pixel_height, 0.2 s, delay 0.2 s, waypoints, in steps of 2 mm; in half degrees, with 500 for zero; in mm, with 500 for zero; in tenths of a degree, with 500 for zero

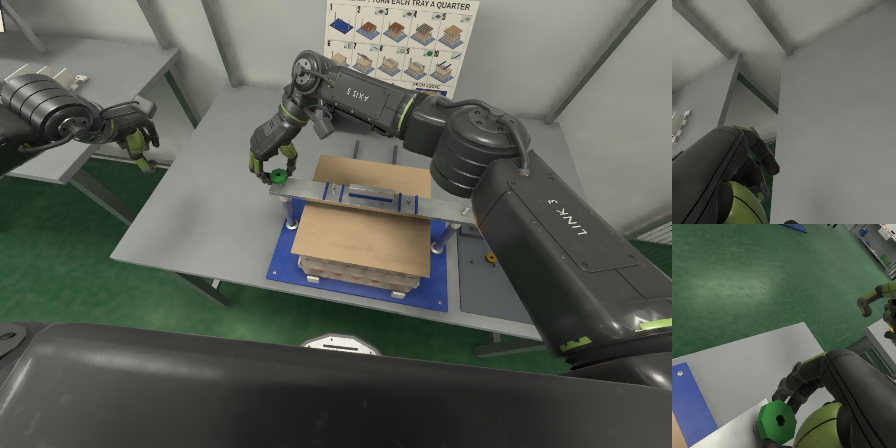R -129 455 396, -1 100 -1, -94 -1 -34, 30, tips 15 24 124, 23 70 125, 6 69 125, -10 43 56, -22 42 51. L -388 420 414, 0 100 0, 23 0 -97, 28, tips 16 -17 107, 16 -77 108, 7 -43 74, -10 -40 66, -21 -40 59. Base. Camera 1413, 0 86 51, 100 0 0

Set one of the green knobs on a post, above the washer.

R278177473501501500485t502520495i499489497m500492498r500500500l501500501 L156156496500500501501t500500500i500499500m500500500r500500500l499500500 B500500500
